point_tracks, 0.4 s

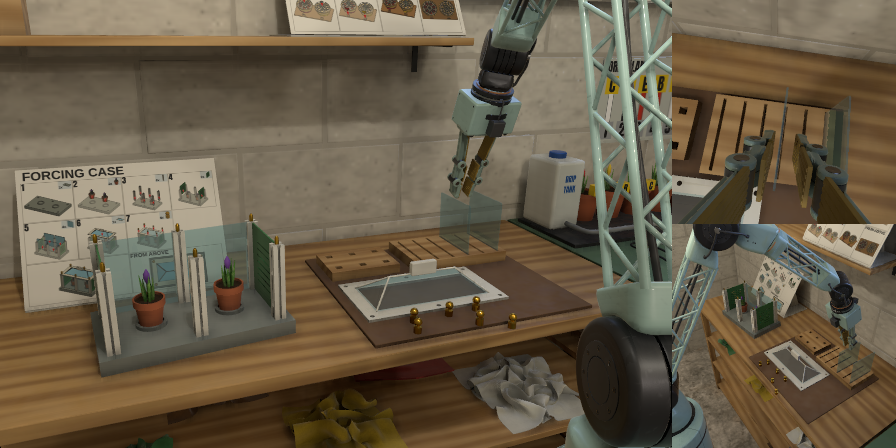R 310 -92 1403, -13 79 60, 94 -10 33, 24. Camera 550, 1 -95 -32
0: (475.0, 142.4, 1.331)
1: (453.8, 186.0, 1.396)
2: (469.4, 184.6, 1.410)

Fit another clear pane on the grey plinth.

0: (470.6, 155.1, 1.353)
1: (450.0, 197.3, 1.418)
2: (465.4, 195.7, 1.433)
